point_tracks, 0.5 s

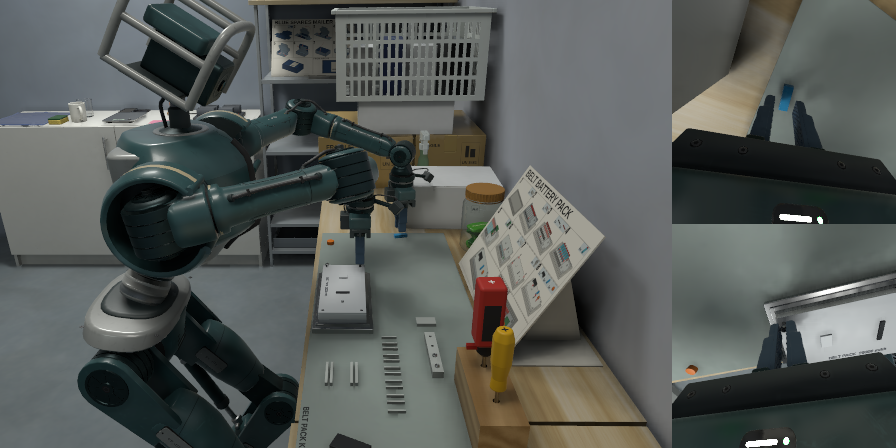R 56 79 1297, 2 93 38, -3 38 -92, 8. L 182 4 1555, 2 92 38, 18 37 -91, 24. Base. Camera 643, -1 -92 -38
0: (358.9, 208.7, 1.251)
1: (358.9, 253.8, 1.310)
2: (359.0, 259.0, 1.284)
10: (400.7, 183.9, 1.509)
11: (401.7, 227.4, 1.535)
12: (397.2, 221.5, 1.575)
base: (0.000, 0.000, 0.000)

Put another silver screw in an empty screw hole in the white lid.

0: (359.1, 211.9, 1.254)
1: (359.1, 257.0, 1.312)
2: (359.2, 261.8, 1.288)
